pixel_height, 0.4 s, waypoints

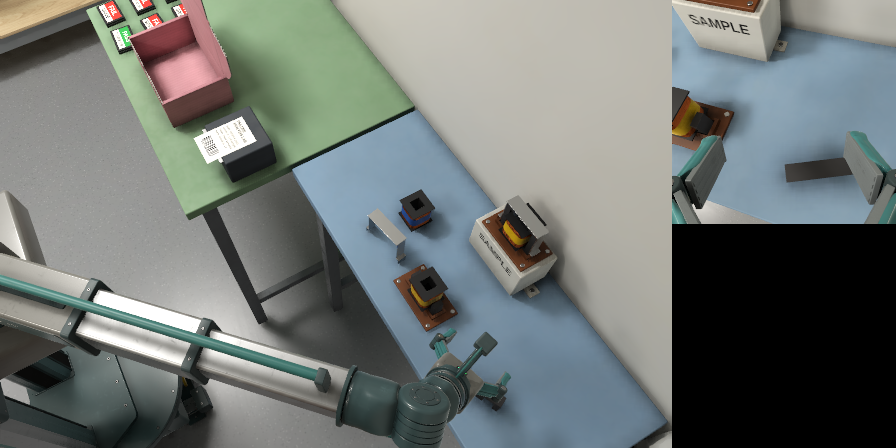R 193 950 256, 51 67 54, 73 0 -68, 96. Camera 1060, -4 88 47, 100 4 0

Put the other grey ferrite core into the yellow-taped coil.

R485385073501491499500
